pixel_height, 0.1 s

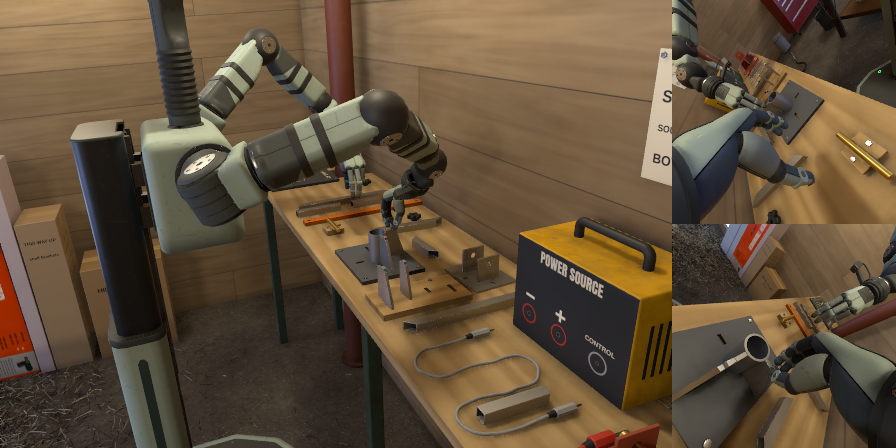R 108 479 1180, -5 100 4, -56 -6 83, 7, tips 15 34 103, 18 55 105, 4 51 103, -8 34 56. L 14 446 1366, 0 100 0, -27 0 96, 66, tips 13 0 105, 20 -79 105, 5 -79 106, -8 -34 55. Base. Camera 572, -2 37 93, 100 6 0

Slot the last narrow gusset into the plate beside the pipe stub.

R393217116500487500522t499486501i501507500m501510501r500500500 L350188126500500500501t500501500i500500500m500500500r500500499 B500500500
